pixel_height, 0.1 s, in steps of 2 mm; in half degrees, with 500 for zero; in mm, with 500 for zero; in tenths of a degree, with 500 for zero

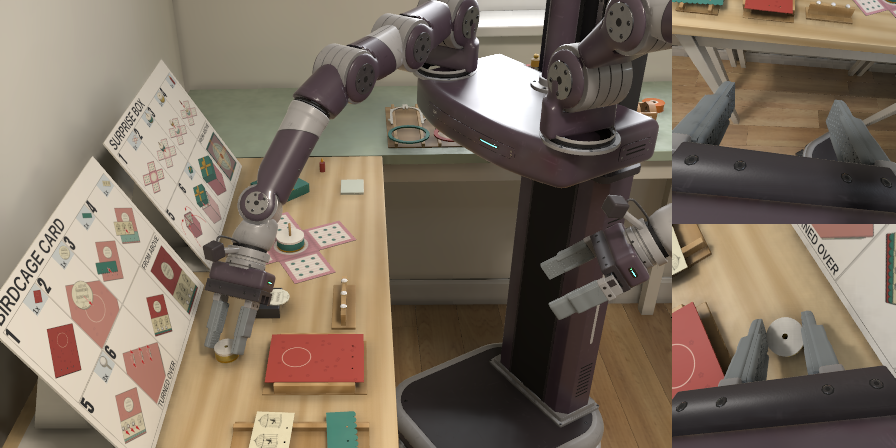R -196 765 901, -25 73 -63, -93 0 37, 36. L 304 659 885, -81 57 8, 12 4 99, 94. Base. Camera 1592, -2 52 85, 100 3 0

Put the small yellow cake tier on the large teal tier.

R223330425500500500495 L555287466500500500500
